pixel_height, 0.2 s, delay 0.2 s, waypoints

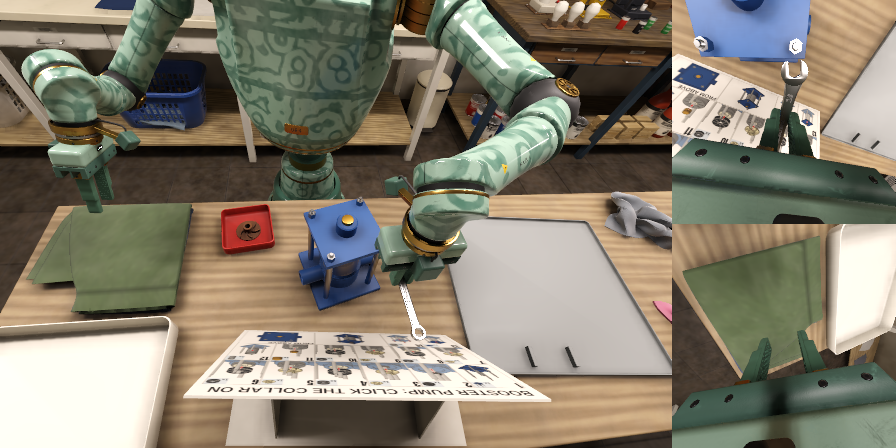R -413 488 387, -7 94 -33, 11 -33 -94, 38. L 145 453 230, 0 100 1, 99 0 17, 13. Base. Camera 660, 6 81 59, 100 -8 0

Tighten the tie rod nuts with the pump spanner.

R099199172500500500500 L399280190499500500487 B500499500
